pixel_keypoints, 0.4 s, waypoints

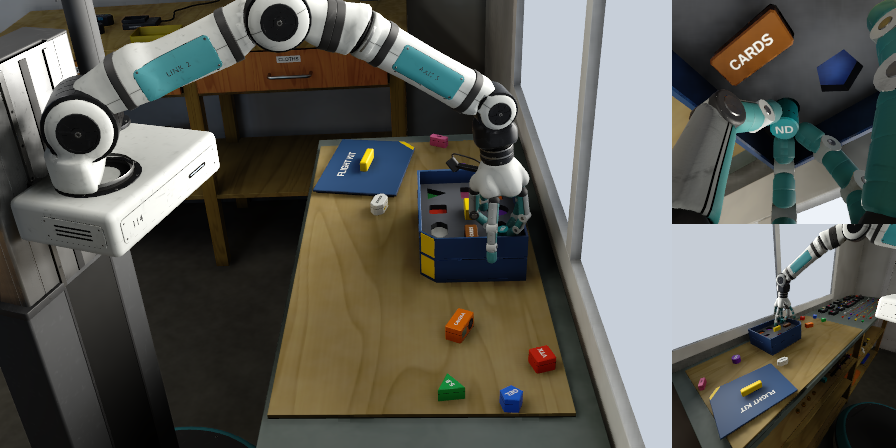R 315 8 1495, 18 84 51, 98 -11 -15, 17, tips 0 -17 146, 89 -29 145, 10 14 146, -9 13 147, -89 -29 145. Base. Camera 1708, -8 -85 -52

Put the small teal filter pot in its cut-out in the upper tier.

R660429504659512503671510505t500512493i500500500m494492495r507489494l500500500 B500500500
